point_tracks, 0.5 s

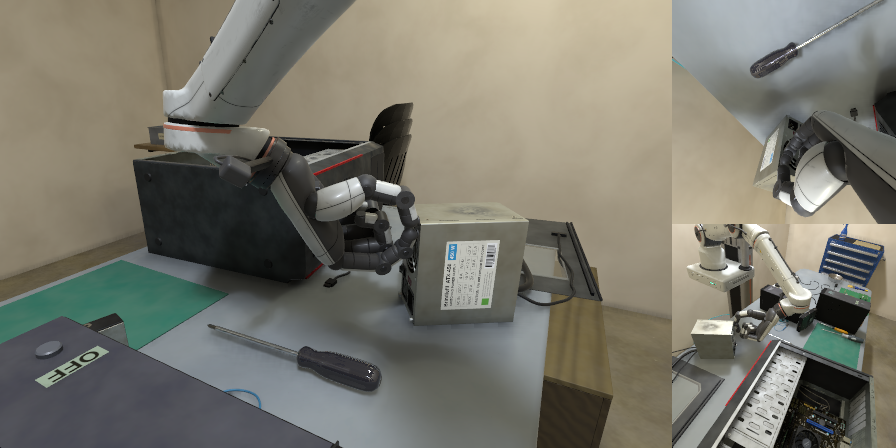R 107 3 512, 100 -2 2, 1 86 51, 0, tips 24 55 155, 26 76 156, 9 62 96, -14 58 86, -30 57 77. Camera 314, -1 -95 -33
0: (324.9, 227.5, 0.509)
1: (418.9, 218.8, 0.507)
2: (417.4, 232.1, 0.517)
3: (0.024, 0.055, 0.155)
4: (0.026, 0.076, 0.156)
5: (0.009, 0.062, 0.096)
6: (-0.014, 0.058, 0.086)
7: (-0.030, 0.057, 0.077)

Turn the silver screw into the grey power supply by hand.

0: (325.3, 226.6, 0.508)
1: (420.5, 222.4, 0.501)
2: (417.1, 227.2, 0.520)
3: (0.024, 0.060, 0.153)
4: (0.027, 0.073, 0.155)
5: (0.009, 0.063, 0.095)
6: (-0.014, 0.058, 0.085)
7: (-0.030, 0.058, 0.076)
